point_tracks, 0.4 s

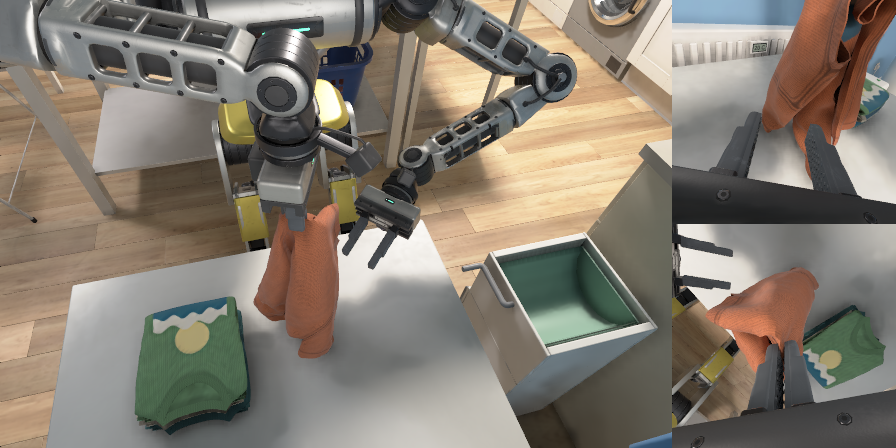R -50 -7 546, -1 62 78, -15 78 -61, 4. L 43 54 739, -53 79 -31, -84 -43 33, 42. Base. Camera 1439, 1 -62 -79
0: (289.4, 146.9, 0.451)
1: (298.5, 210.3, 0.553)
2: (294.8, 224.5, 0.538)
10: (392.5, 200.8, 0.776)
11: (344.6, 245.9, 0.749)
12: (374.8, 261.8, 0.729)
base: (0.000, 0.000, 0.000)

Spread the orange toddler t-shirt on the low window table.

0: (289.4, 146.7, 0.451)
1: (298.6, 209.8, 0.553)
2: (294.6, 224.7, 0.538)
10: (381.1, 203.5, 0.779)
11: (335.5, 250.4, 0.747)
12: (366.5, 265.0, 0.728)
